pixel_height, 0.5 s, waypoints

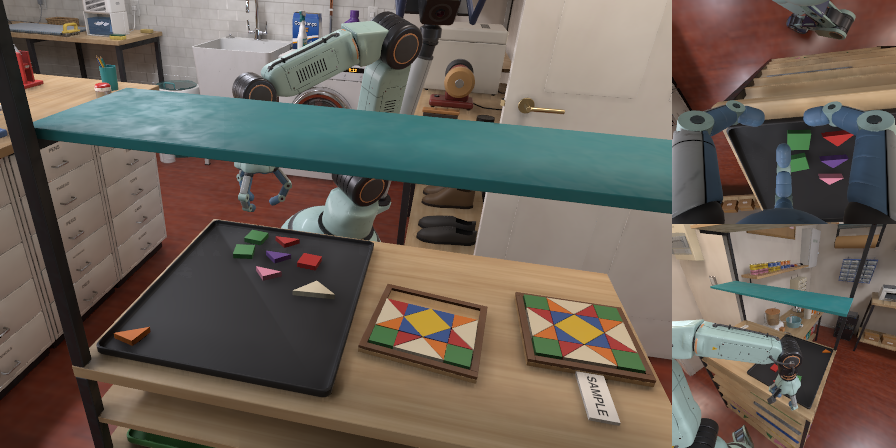R -155 493 1014, 0 100 0, 67 0 -75, 48, tips 0 -32 132, 28 16 133, -28 16 132. Base. Camera 547, 2 47 88, 100 -4 0

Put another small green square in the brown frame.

R257205053500500500499i500500500m500500500 B448479617
